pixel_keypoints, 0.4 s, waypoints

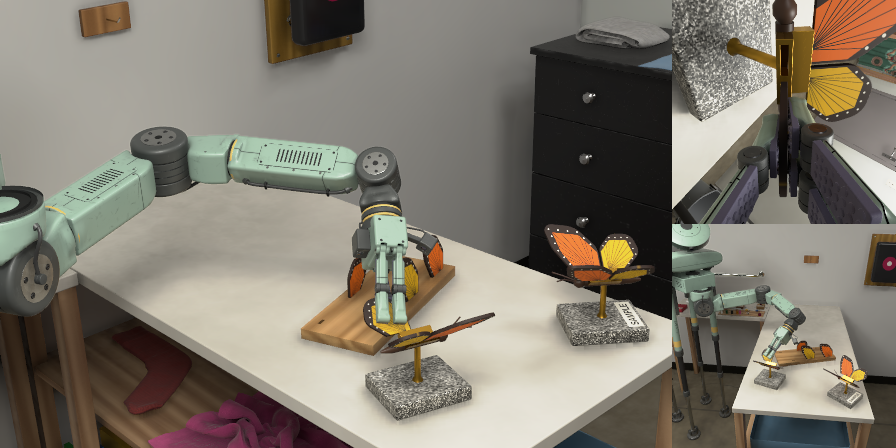R 79 135 1564, 5 87 -49, 23 -49 -84, 4. Camera 852, -4 -92 -39

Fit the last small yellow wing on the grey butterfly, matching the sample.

R547530500549644503556629497
